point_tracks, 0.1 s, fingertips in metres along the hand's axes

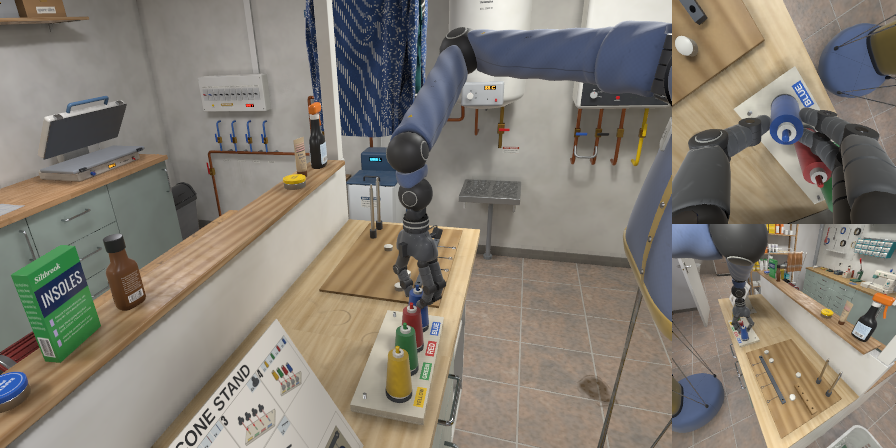R 200 173 1147, 8 92 39, 56 28 -78, 33, tips 0 -28 177, 15 29 178, -15 28 178. Base. Camera 1600, -7 -92 -39
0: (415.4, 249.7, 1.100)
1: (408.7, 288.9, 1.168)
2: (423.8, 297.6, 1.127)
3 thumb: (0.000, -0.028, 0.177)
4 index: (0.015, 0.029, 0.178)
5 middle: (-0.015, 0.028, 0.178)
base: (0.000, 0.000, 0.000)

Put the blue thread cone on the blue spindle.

0: (415.5, 249.5, 1.100)
1: (410.7, 290.0, 1.162)
2: (421.7, 296.3, 1.132)
3 thumb: (0.000, -0.021, 0.175)
4 index: (0.015, 0.024, 0.177)
5 middle: (-0.015, 0.022, 0.177)
